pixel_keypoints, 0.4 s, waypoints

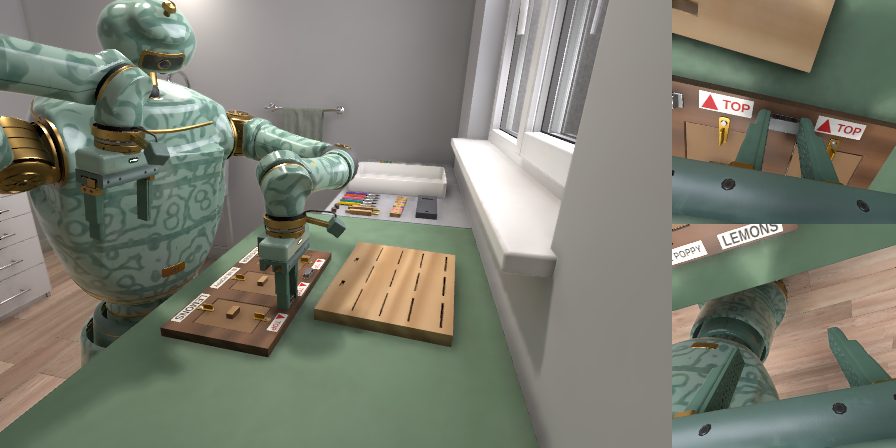R -343 -4 604, -17 91 37, -27 32 -91, 84. L -85 127 662, -2 94 34, -25 32 -91, 28. Base. Camera 377, 2 -94 -34

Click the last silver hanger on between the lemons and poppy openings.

R284385500 L449522507449620527453611488 B500500500
